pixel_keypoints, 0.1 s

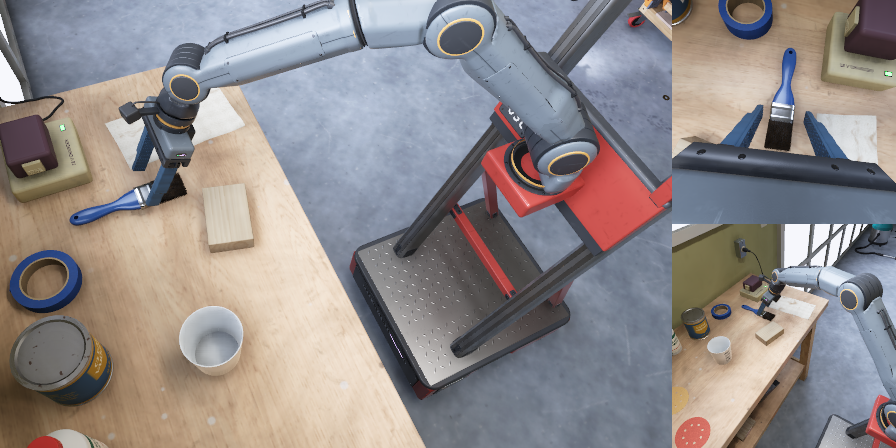R -368 -81 1026, -49 59 64, -45 -80 39, 76. Camera 935, 10 -49 -87

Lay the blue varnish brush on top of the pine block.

R326384511317473513303420510
